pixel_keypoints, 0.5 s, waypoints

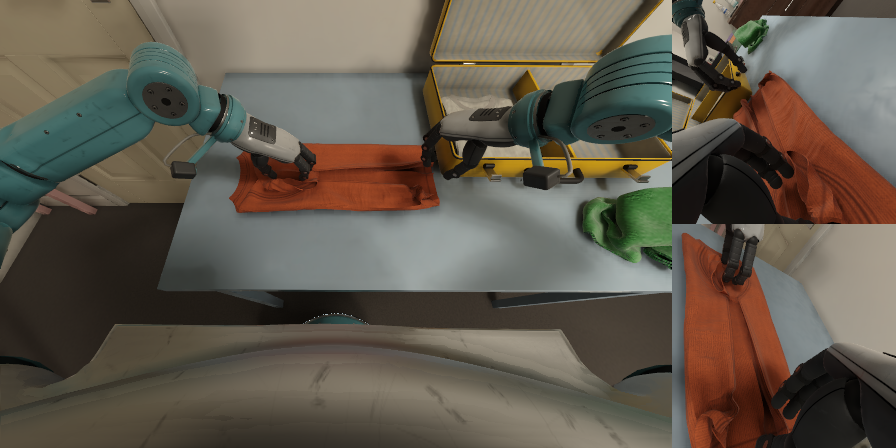R 193 -107 417, -1 38 92, -69 -67 27, 28, tips 15 26 125, 21 68 125, 4 68 126. L -98 -102 451, -1 26 97, -100 3 -2, 44, tips 15 -17 125, 21 -76 125, 4 -77 125. Base. Head 1 66. Camera 408, 0 -41 -91

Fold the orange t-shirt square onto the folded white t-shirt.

R645344473618434480594416475t500500500i500500500m500500500 L432401448435453460464452460t499500500i500500500m500500500 B500500500
